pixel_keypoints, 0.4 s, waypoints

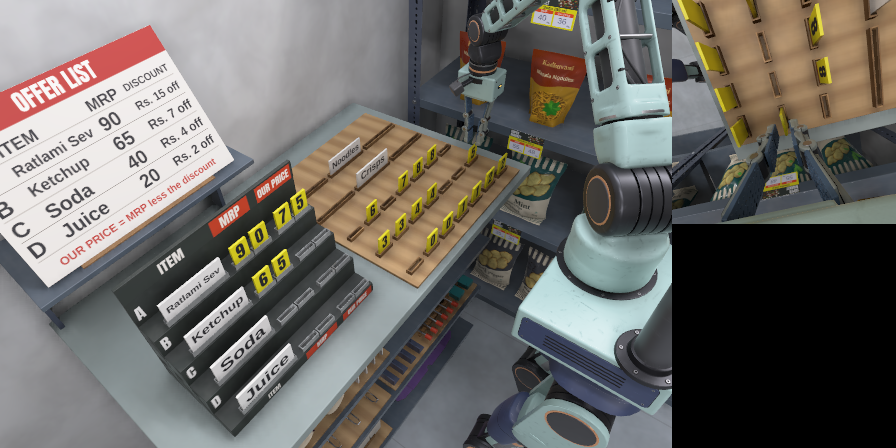R 359 -231 1247, 10 71 70, -76 -40 52, 20. Base. Camera 847, -10 -70 -70

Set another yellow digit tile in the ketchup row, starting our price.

R639325522638387525632382517 B500500500
